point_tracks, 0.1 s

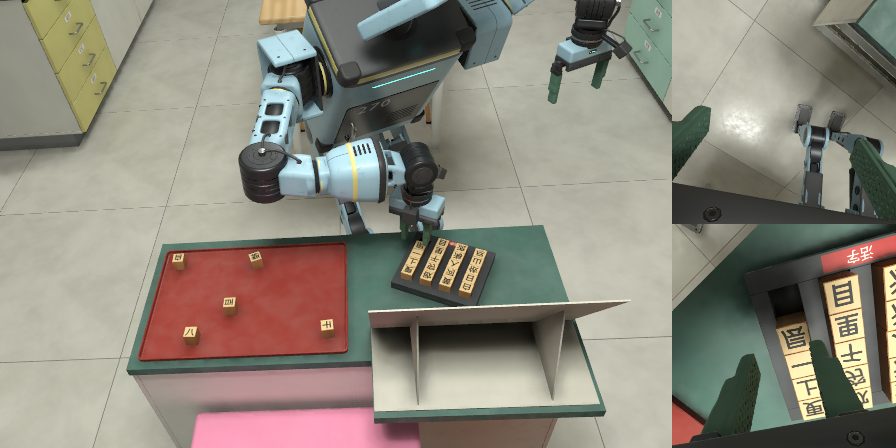R 180 28 1339, 7 71 71, 89 28 -37, 40. L 541 -304 1339, 8 70 71, -91 33 -23, 110. Base. Camera 1056, -8 -70 -71
0: (415.9, 196.1, 1.255)
1: (402.2, 231.4, 1.350)
2: (427.0, 239.0, 1.328)
10: (585.6, 39.9, 1.254)
11: (550.1, 97.0, 1.324)
12: (597.2, 80.8, 1.354)
base: (0.000, 0.000, 0.000)

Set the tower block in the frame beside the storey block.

0: (395.6, 196.2, 1.255)
1: (383.8, 230.8, 1.352)
2: (407.4, 239.8, 1.327)
10: (585.4, 39.8, 1.254)
11: (550.0, 96.9, 1.324)
12: (597.1, 80.6, 1.354)
